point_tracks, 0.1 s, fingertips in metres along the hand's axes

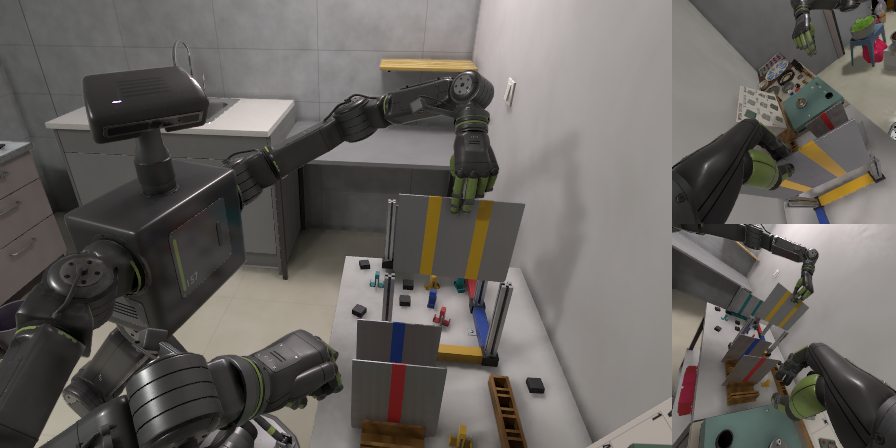R -35 210 547, 23 69 69, 63 -64 43, 17, tips 15 31 124, 24 63 125, 6 63 125, -10 40 66, -21 40 59. L 236 -35 824, 0 89 46, 9 -46 88, 0, tips 15 -39 124, 24 -51 126, 6 -53 125, -10 -43 56, -21 -40 53. Base. Camera 793, 0 -87 -50
0: (277.4, 340.9, 0.464)
1: (298.1, 399.5, 0.539)
2: (317.3, 375.9, 0.555)
3 thumb: (0.015, 0.031, 0.124)
4 index: (0.024, 0.063, 0.125)
5 middle: (0.006, 0.063, 0.125)
6 ring: (-0.010, 0.040, 0.066)
7 little: (-0.021, 0.040, 0.059)
10: (467.0, 144.4, 0.768)
11: (457.2, 202.8, 0.833)
12: (458.9, 207.3, 0.815)
13 thumb: (0.015, -0.039, 0.124)
14 index: (0.024, -0.051, 0.126)
15 middle: (0.006, -0.053, 0.125)
16 ring: (-0.010, -0.043, 0.056)
17 little: (-0.021, -0.040, 0.053)
base: (0.000, 0.000, 0.000)

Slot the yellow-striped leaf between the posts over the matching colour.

0: (277.3, 340.8, 0.464)
1: (297.9, 399.6, 0.539)
2: (317.3, 375.8, 0.555)
3 thumb: (0.015, 0.030, 0.124)
7 little: (-0.021, 0.040, 0.060)
10: (466.7, 147.3, 0.768)
11: (456.9, 205.5, 0.832)
12: (458.9, 210.0, 0.815)
13 thumb: (0.018, -0.056, 0.118)
14 index: (0.021, -0.041, 0.121)
15 middle: (0.006, -0.045, 0.122)
16 ring: (-0.011, -0.043, 0.056)
